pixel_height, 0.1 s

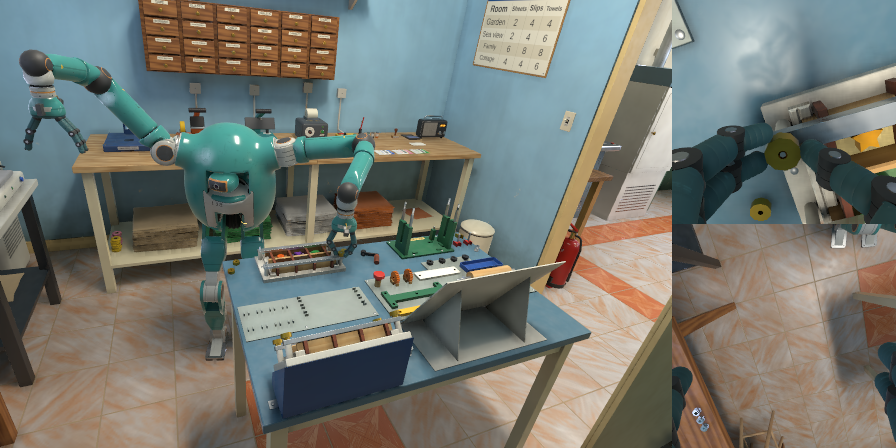R -817 397 1155, 0 100 0, 99 0 17, 126, tips 0 -75 146, 12 74 147, -12 74 147. L 86 730 1225, 0 100 0, -100 0 -3, 20, tips 0 20 145, 12 -16 146, -12 -19 147. Base. Camera 805, 4 45 89, 100 -9 0

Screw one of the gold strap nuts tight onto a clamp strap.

R055146408 L340251075500531500498t500500500i500504500m500501500 B500500500
